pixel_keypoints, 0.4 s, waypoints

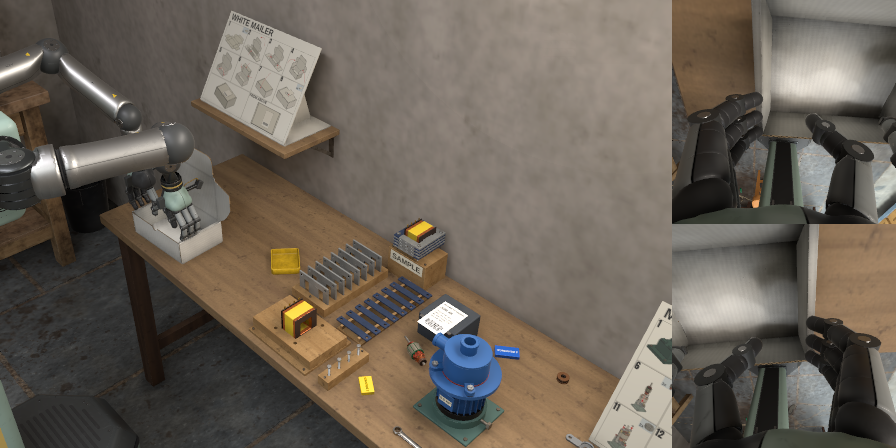R -458 12 2151, 4 80 60, 73 38 -56, 51, tips 0 -35 145, 23 33 146, 0 33 147, -23 32 147. L -580 -55 2239, 1 78 62, 73 42 -54, 50, tips 0 35 145, 23 -32 146, 0 -33 147, -23 -33 147. Base. Camera 2160, 2 -81 -58

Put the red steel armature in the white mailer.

R339444488338487490355503488t500500500i500500500m500500500r500501501 L301408494317465493302449495t500500500i500499500m500500500r500500500 B500500500
